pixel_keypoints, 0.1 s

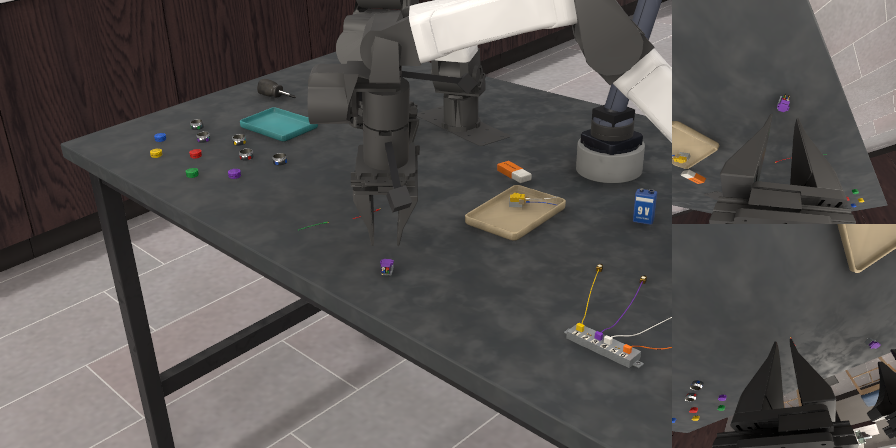R 98 -100 1287, -6 93 35, 35 35 -87, 16. L 64 16 1114, 4 82 57, -100 -1 8, 30. Camera 597, -7 -88 -47

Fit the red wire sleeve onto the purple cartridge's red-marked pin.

R560282506545397502557406503 L546398509530518507568520503
